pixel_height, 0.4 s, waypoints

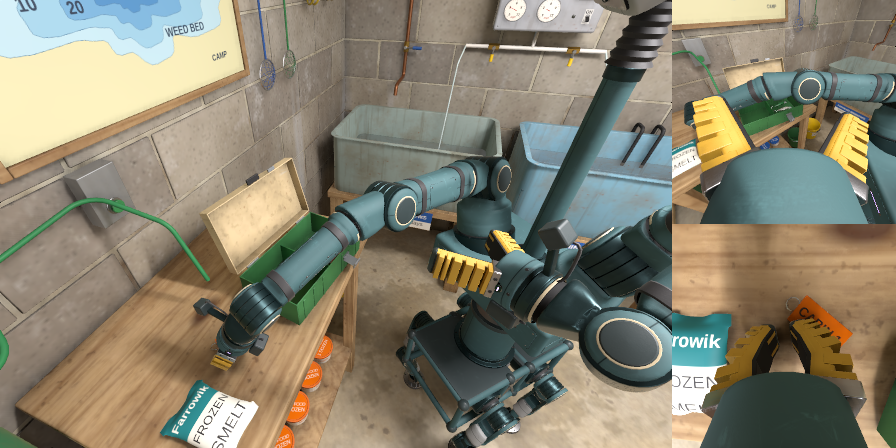R -240 620 354, -49 86 9, 18 0 98, 15. L 174 307 331, -53 7 85, 84 19 51, 87. Camera 639, -1 62 78, 100 1 0

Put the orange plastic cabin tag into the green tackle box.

R224349016500504500498 L461246332500500500501
